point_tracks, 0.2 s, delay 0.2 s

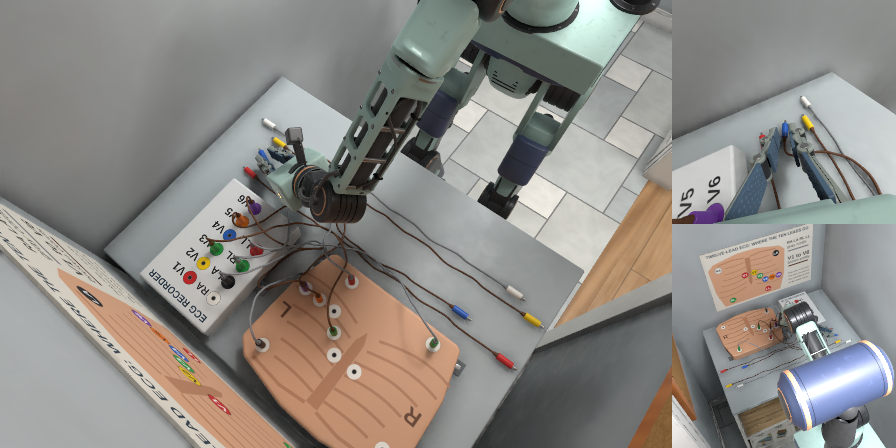R -132 -130 922, -48 -34 81, 78 -59 21, 18. Base. Camera 828, -5 -39 -92
0: (293.2, 173.1, 0.825)
1: (260.9, 162.9, 0.918)
2: (276.2, 152.3, 0.926)
base: (0.000, 0.000, 0.000)

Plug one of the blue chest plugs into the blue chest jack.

0: (284.2, 174.9, 0.843)
1: (256.3, 162.2, 0.938)
2: (272.1, 152.7, 0.945)
